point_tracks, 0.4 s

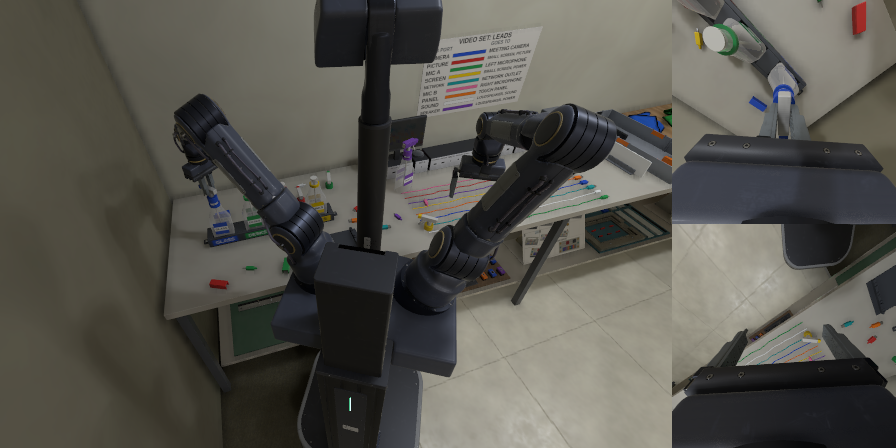R 405 -84 1019, 3 73 69, -97 -14 20, 110. L -444 -120 1209, 2 73 69, -55 58 -60, 16. Base. Camera 970, -3 -73 -69
0: (482.8, 159.8, 0.937)
1: (495.5, 197.3, 1.006)
2: (449.3, 191.8, 1.032)
10: (198.2, 159.4, 1.126)
11: (204.2, 191.3, 1.198)
12: (212.2, 186.0, 1.220)
base: (0.000, 0.000, 0.000)

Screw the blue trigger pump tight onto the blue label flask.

0: (482.9, 159.9, 0.936)
1: (495.6, 197.4, 1.006)
2: (449.4, 191.8, 1.032)
10: (198.1, 159.6, 1.126)
11: (204.4, 189.1, 1.208)
12: (212.5, 188.5, 1.210)
